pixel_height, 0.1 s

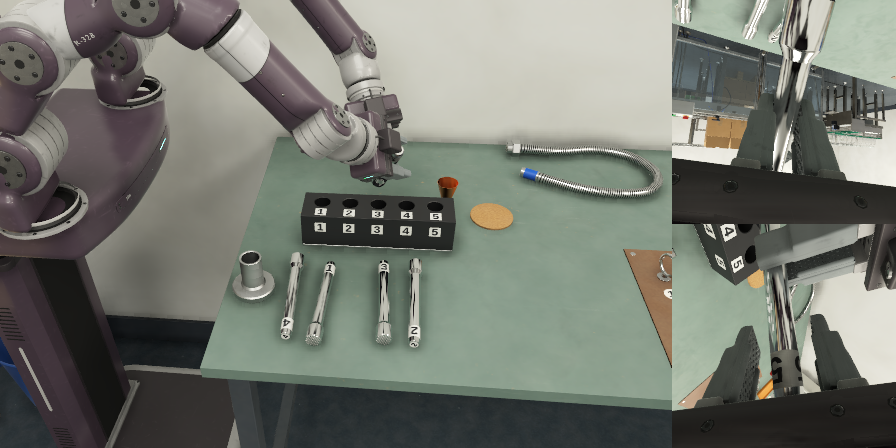R 94 546 868, 54 59 61, -9 -67 73, 45. L 77 596 916, 23 66 -72, 97 -8 23, 19. Base. Camera 812, -1 62 79, 100 2 0

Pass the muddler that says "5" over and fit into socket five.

R399157262500500499500 L384166216500500500481 B500500500
